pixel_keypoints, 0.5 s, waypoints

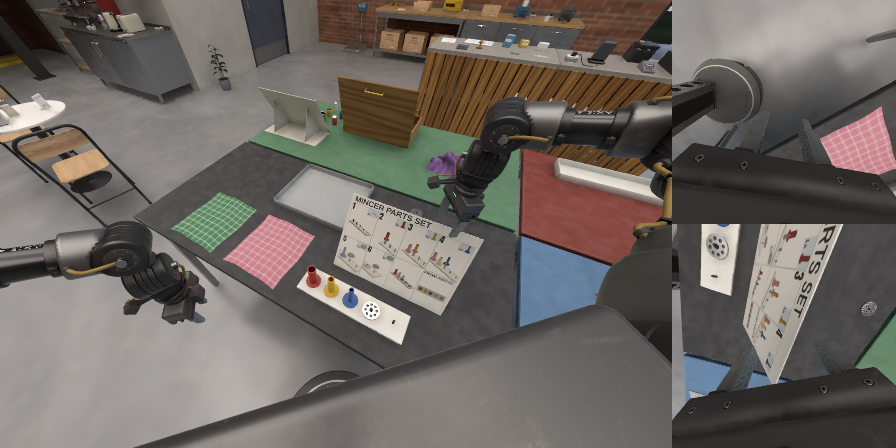R 324 -7 648, 0 64 77, -5 -77 64, 78. L -373 237 617, 0 64 77, -24 -75 62, 42. Base. Head -14 50. Camera 797, 0 -64 -77

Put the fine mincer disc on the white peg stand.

R657439586645502579628467571 L341600499 B500500500 E500500
